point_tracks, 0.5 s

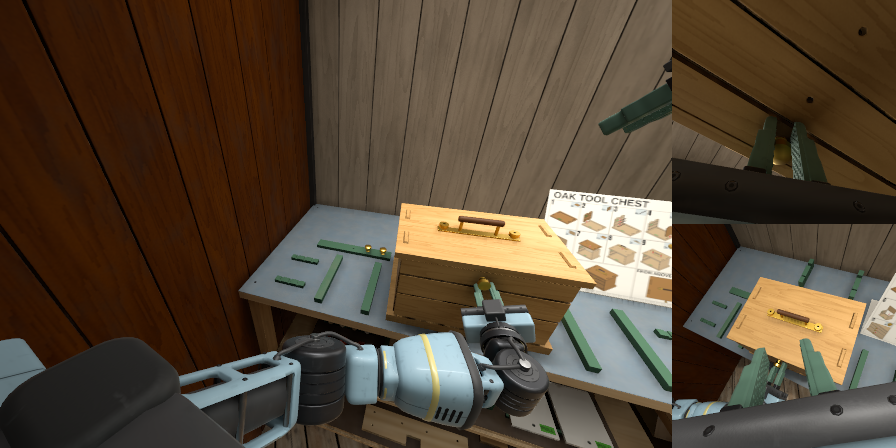R 401 -140 367, -21 28 94, 95 -16 26, 34. L 328 145 580, 26 -47 85, -90 19 38, 17. Base. Head 30 31. Camera 599, 0 -86 -51
0: (775.7, 42.6, 0.254)
1: (609.4, 123.4, 0.360)
2: (635.5, 121.1, 0.374)
10: (498.0, 333.5, 0.479)
11: (474.4, 289.6, 0.587)
12: (493.3, 288.1, 0.573)
base: (0.000, 0.000, 0.000)
head: (0.532, 0.537)

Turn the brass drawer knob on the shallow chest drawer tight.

0: (779.2, 40.5, 0.252)
1: (610.8, 122.4, 0.358)
2: (637.0, 120.1, 0.372)
10: (498.6, 333.8, 0.479)
11: (478.5, 288.1, 0.583)
12: (488.8, 289.3, 0.578)
head: (0.530, 0.538)
